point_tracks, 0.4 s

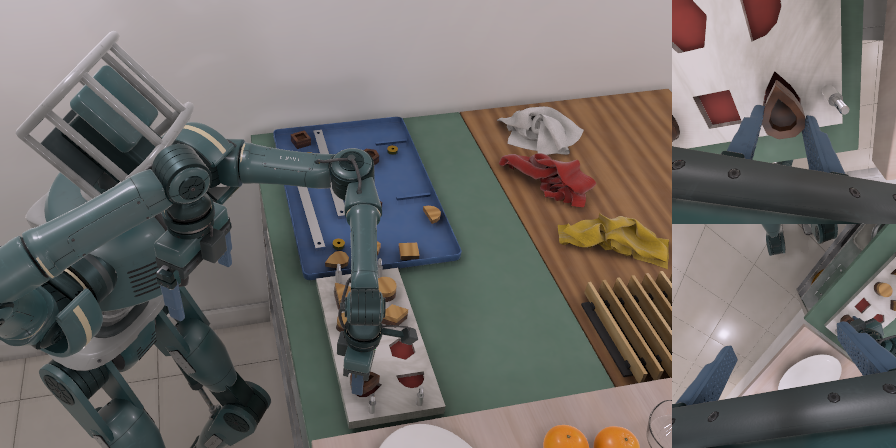R -199 89 1075, 0 73 68, 47 -60 65, 110. L 47 298 1408, -2 73 68, -24 66 -71, 43. Base. Camera 1239, 0 -73 -68
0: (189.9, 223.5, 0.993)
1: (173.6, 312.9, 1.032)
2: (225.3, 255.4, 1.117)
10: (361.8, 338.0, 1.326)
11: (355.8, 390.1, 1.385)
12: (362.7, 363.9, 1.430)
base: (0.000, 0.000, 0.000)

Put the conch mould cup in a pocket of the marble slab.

0: (189.7, 223.6, 0.993)
1: (173.5, 313.0, 1.032)
2: (225.2, 255.4, 1.117)
10: (363.9, 337.8, 1.329)
11: (358.6, 387.7, 1.392)
12: (364.1, 365.7, 1.430)
